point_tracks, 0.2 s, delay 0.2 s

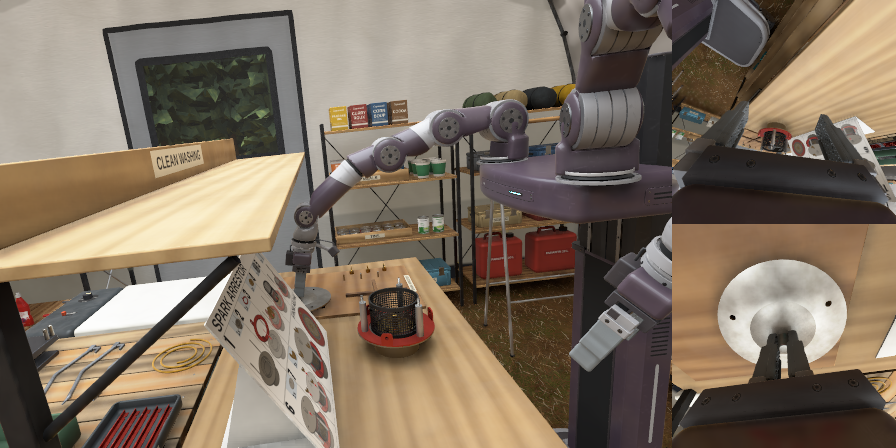R -105 191 1141, -10 97 23, 5 23 -97, 15. L 350 151 515, -17 77 61, -83 22 -51, 94. Base. Camera 1271, -10 -97 -23
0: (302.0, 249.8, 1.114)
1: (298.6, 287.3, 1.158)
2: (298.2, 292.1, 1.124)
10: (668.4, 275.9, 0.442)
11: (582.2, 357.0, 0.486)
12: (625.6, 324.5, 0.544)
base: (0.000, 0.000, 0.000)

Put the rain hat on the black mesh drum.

0: (307.0, 238.0, 1.094)
1: (303.3, 277.5, 1.131)
2: (303.1, 280.1, 1.112)
10: (667.9, 275.9, 0.442)
11: (581.8, 357.0, 0.487)
12: (625.3, 324.5, 0.544)
